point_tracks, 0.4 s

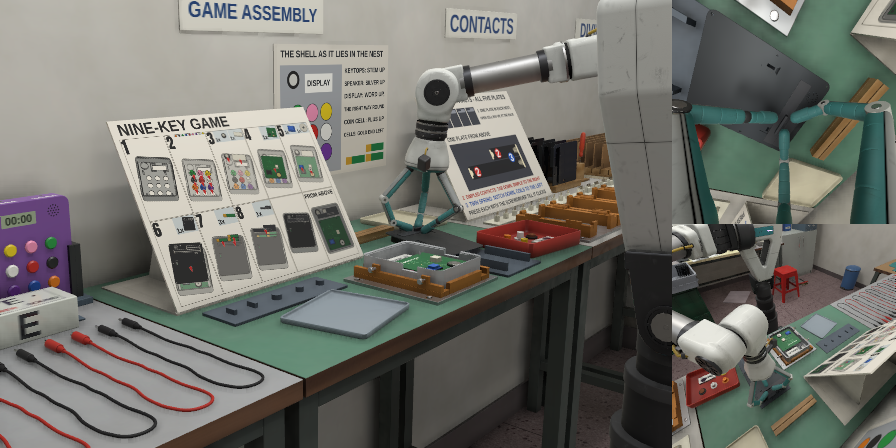R 153 34 1486, -11 95 28, -74 -26 61, 20, tips 0 -16 167, 14 8 167, -14 9 167. Camera 1151, 1 -98 -22
0: (423.1, 180.1, 1.453)
1: (422.7, 243.3, 1.474)
2: (406.1, 237.6, 1.498)
3: (0.000, -0.016, 0.167)
4: (0.014, 0.008, 0.167)
5: (-0.014, 0.009, 0.167)

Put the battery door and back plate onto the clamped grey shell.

0: (423.3, 181.2, 1.454)
1: (420.3, 243.4, 1.478)
2: (409.0, 239.6, 1.495)
3: (0.000, -0.008, 0.167)
4: (0.008, 0.005, 0.167)
5: (-0.008, 0.004, 0.167)
